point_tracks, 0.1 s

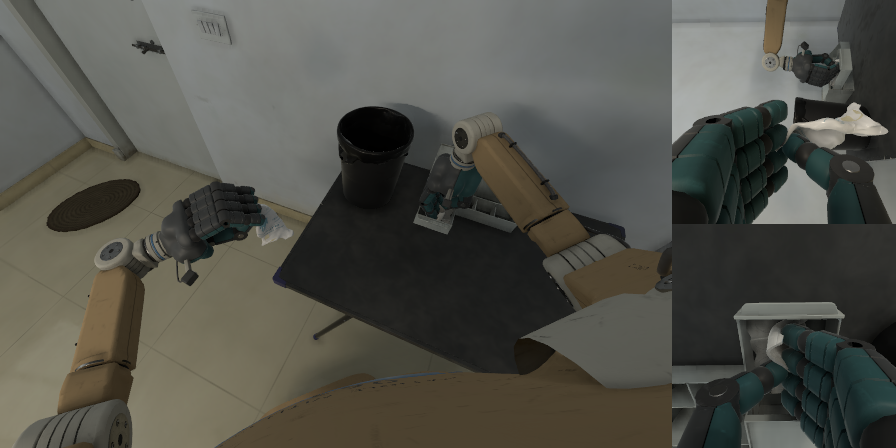R 302 -60 844, 4 48 88, -90 -36 24, 0, tips 0 -9 179, 43 8 184, 14 8 184, -14 8 184, -43 8 184. L -186 -30 634, 91 -40 14, 12 56 82, 0, tips 0 11 179, 43 -7 184, 14 -7 184, -14 -6 183, -43 -6 183. Camera 1488, 0 -59 -81
0: (453.6, 176.0, 0.739)
1: (444.1, 203.1, 0.842)
2: (437.2, 200.7, 0.846)
3: (0.000, -0.009, 0.179)
4: (0.043, 0.008, 0.184)
5: (0.014, 0.008, 0.184)
6: (-0.014, 0.008, 0.184)
7: (-0.043, 0.008, 0.184)
10: (193.8, 231.2, 0.616)
11: (249.9, 211.7, 0.642)
12: (246.6, 206.1, 0.626)
13: (0.000, 0.011, 0.179)
14: (0.043, -0.007, 0.184)
15: (0.014, -0.007, 0.184)
16: (-0.014, -0.006, 0.183)
17: (-0.043, -0.006, 0.183)

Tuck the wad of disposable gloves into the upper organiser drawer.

0: (453.2, 176.0, 0.745)
1: (443.3, 204.3, 0.846)
2: (436.4, 201.9, 0.851)
3: (0.000, 0.015, 0.165)
4: (0.043, -0.005, 0.178)
5: (0.014, -0.005, 0.178)
6: (-0.014, -0.005, 0.178)
7: (-0.043, -0.005, 0.178)
10: (193.9, 231.2, 0.617)
11: (250.0, 211.6, 0.642)
12: (246.6, 206.0, 0.626)
13: (0.000, -0.014, 0.166)
14: (0.043, 0.005, 0.178)
15: (0.014, 0.005, 0.178)
16: (-0.014, 0.005, 0.178)
17: (-0.043, 0.005, 0.178)
